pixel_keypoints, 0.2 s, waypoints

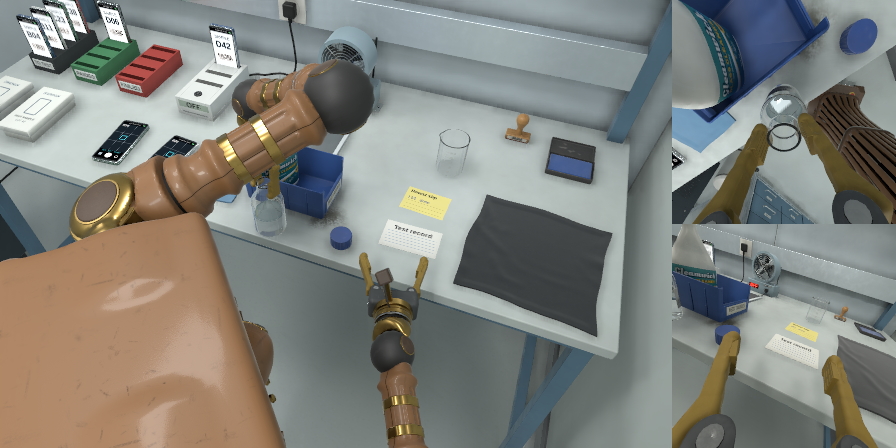R 111 76 1013, 9 -65 76, 100 7 -6, 100. L -148 -82 1088, 0 66 75, 72 51 -46, 36. Camera 892, 0 -66 -75

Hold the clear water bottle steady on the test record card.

R555628500 L422372499436447502421431498
